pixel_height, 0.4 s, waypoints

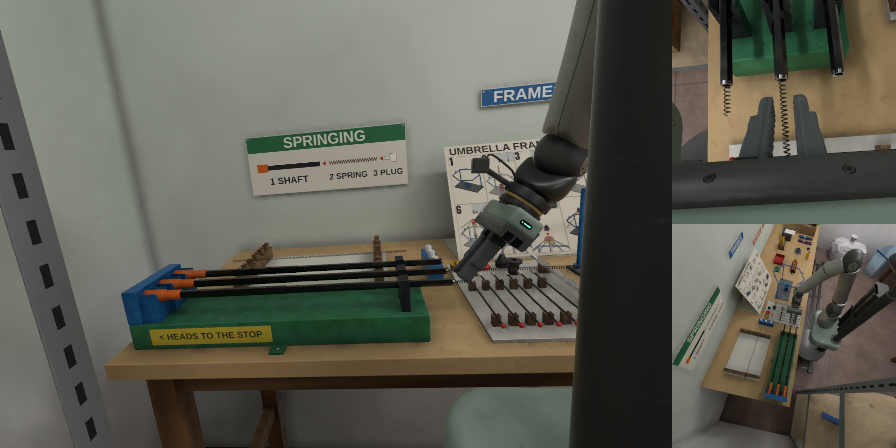R 187 214 526, -65 76 2, 9 5 99, 15. Camera 289, -2 22 98, 100 9 0

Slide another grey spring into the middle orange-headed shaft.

R555268071504499477500
